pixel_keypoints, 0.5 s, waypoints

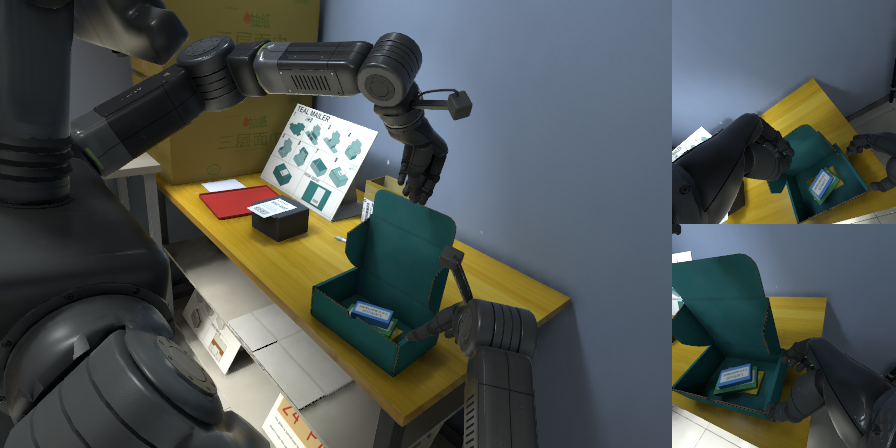R 155 172 705, -54 40 74, 75 -18 64, 64, tips 15 8 124, 21 87 125, 4 86 125, -12 87 121, -27 90 109. L 135 -46 695, -10 90 43, -71 24 -66, 0, tips 14 -44 123, 22 -51 126, 4 -50 125, -12 -51 122, -27 -53 109. Base. Camera 549, 10 -90 -43

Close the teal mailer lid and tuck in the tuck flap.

R637638539566676533598650535t500500500i499499499m500500500r500501500 L618359561599462557606458556t500501499i500502499m499500500r500500500l500500500 B500500500
